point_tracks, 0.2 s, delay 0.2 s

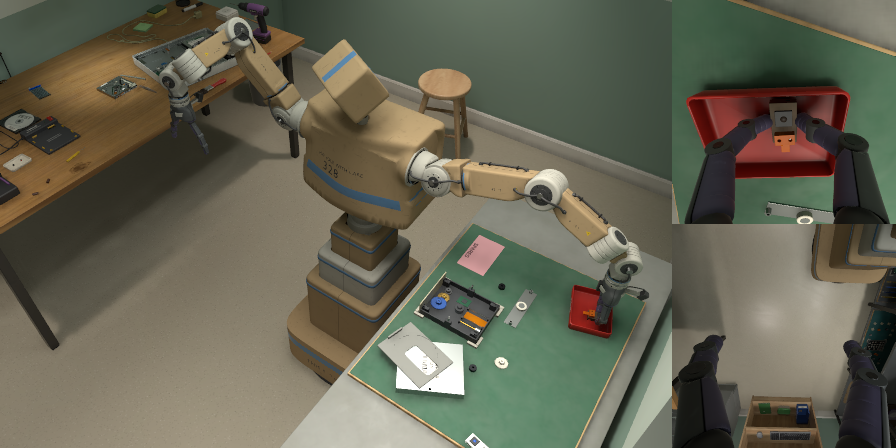R -464 -260 1866, 2 71 70, 80 42 -44, 126, tips 0 -74 146, 0 74 147. L 736 255 1644, 2 71 70, -33 67 -66, 23, tips 0 20 146, 0 -19 146. Base. Camera 1386, -2 -71 -70
0: (181.1, 109.0, 1.781)
1: (173.3, 133.0, 1.898)
2: (204.9, 149.3, 1.833)
3: (0.000, -0.074, 0.146)
4: (0.000, 0.074, 0.147)
10: (611.5, 287.2, 1.560)
11: (597.8, 320.2, 1.630)
12: (598.3, 308.5, 1.659)
13: (0.000, 0.020, 0.146)
14: (0.000, -0.019, 0.146)
base: (0.000, 0.000, 0.000)

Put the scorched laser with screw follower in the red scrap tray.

0: (181.0, 109.1, 1.781)
1: (173.3, 133.0, 1.898)
2: (204.8, 149.3, 1.834)
10: (611.1, 287.4, 1.560)
11: (597.4, 321.1, 1.629)
12: (598.0, 308.0, 1.660)
13: (0.000, 0.023, 0.146)
14: (0.000, -0.023, 0.146)
